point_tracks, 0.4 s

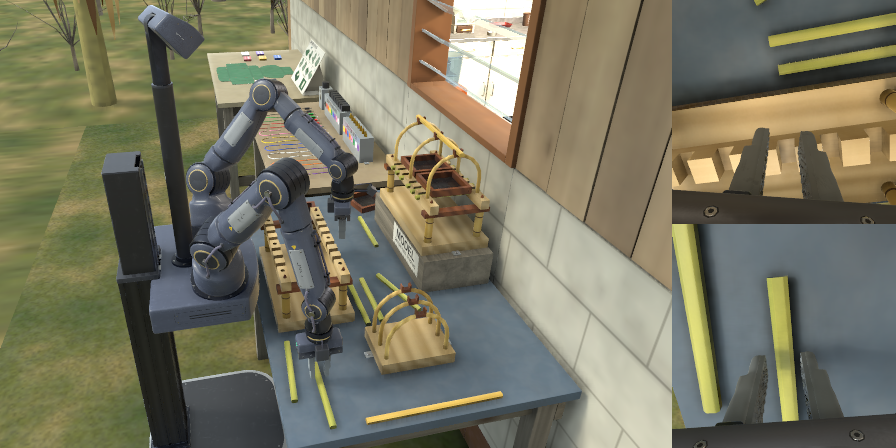R -43 382 1457, -1 87 50, 97 -11 21, 26. L 19 25 1741, -1 85 53, -1 53 -85, 23. Base. Camera 1093, 1 -87 -50
0: (318.0, 335.0, 1.398)
1: (309.6, 372.2, 1.452)
2: (326.9, 369.2, 1.462)
10: (341.6, 197.1, 1.677)
11: (341.0, 234.8, 1.723)
12: (341.0, 227.2, 1.759)
base: (0.000, 0.000, 0.000)

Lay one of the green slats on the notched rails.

0: (318.0, 334.9, 1.398)
1: (309.6, 372.2, 1.452)
2: (326.9, 369.2, 1.462)
10: (345.1, 201.7, 1.676)
11: (346.1, 238.9, 1.724)
12: (341.9, 231.4, 1.758)
